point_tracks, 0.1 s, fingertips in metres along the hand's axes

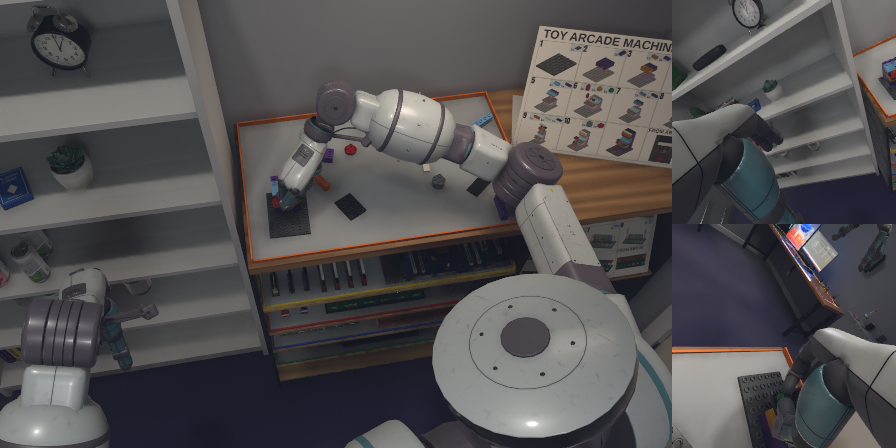R -94 -58 1376, -18 50 85, -60 63 -49, 0, tips 24 44 133, 27 73 136, 8 56 81. L -369 163 982, 0 55 83, 47 73 -49, 119, tips 21 14 152, 30 -130 154, 6 -130 154. Camera 1183, 0 -55 -83
0: (300.8, 167.7, 1.274)
1: (296.9, 195.1, 1.381)
2: (291.3, 200.4, 1.371)
3 thumb: (0.024, 0.044, 0.133)
4 index: (0.027, 0.073, 0.136)
5 middle: (0.008, 0.056, 0.081)
10: (84.2, 288.5, 0.882)
11: (122.8, 358.0, 0.948)
12: (98.0, 288.9, 1.016)
13 thumb: (0.021, 0.014, 0.152)
14 index: (0.030, -0.130, 0.154)
15 middle: (0.006, -0.130, 0.154)

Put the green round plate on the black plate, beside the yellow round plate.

0: (300.9, 168.5, 1.276)
1: (296.9, 195.9, 1.383)
2: (291.4, 201.2, 1.373)
3 thumb: (0.025, 0.047, 0.132)
4 index: (0.028, 0.070, 0.134)
5 middle: (0.009, 0.056, 0.081)
10: (84.3, 288.5, 0.882)
11: (122.8, 358.0, 0.948)
12: (98.1, 288.9, 1.016)
